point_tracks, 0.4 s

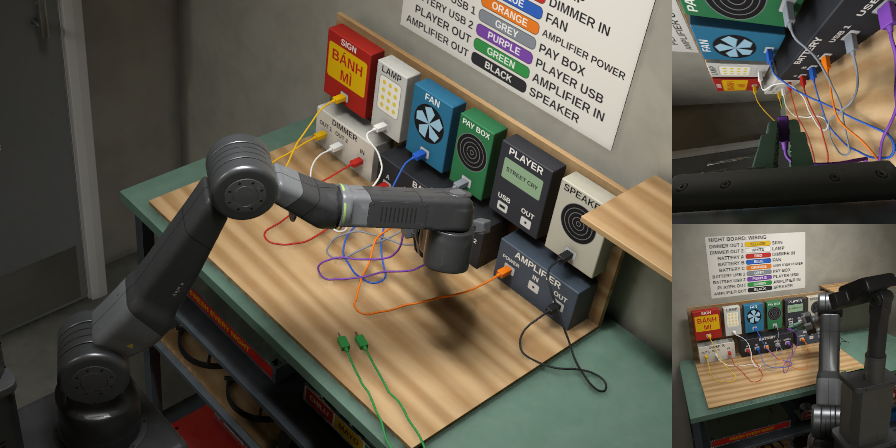R 142 -34 1911, -20 -33 92, 13 92 36, 11. Base. Camera 1357, 7 -78 -63
0: (429.7, 226.5, 1.800)
1: (410.7, 197.0, 1.905)
2: (412.5, 212.5, 1.916)
base: (0.000, 0.000, 0.000)

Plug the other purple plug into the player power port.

0: (481.7, 254.5, 1.826)
1: (469.6, 209.8, 1.915)
2: (468.1, 218.4, 1.927)
